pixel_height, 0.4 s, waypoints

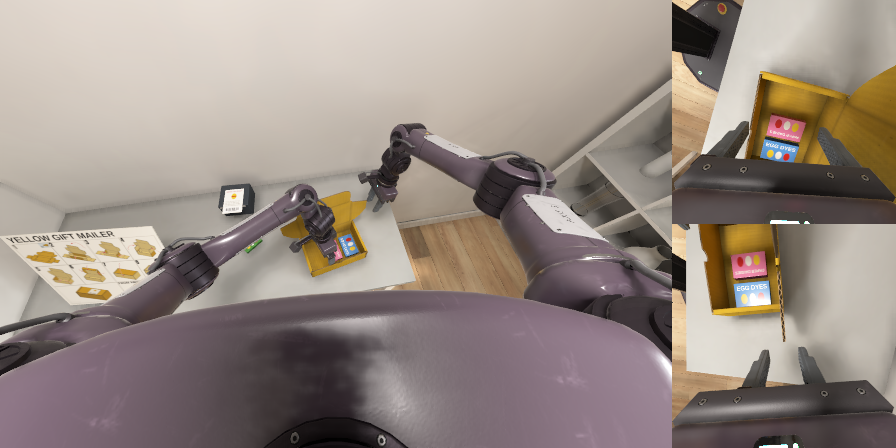R 136 696 446, -19 98 -10, -36 2 93, 40. L -44 730 284, 0 100 1, -51 -1 86, 99. Base. Camera 841, 0 89 46, 100 0 0

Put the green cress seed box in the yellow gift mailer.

R372203145500500500500 L296259115499439500500 B500500500
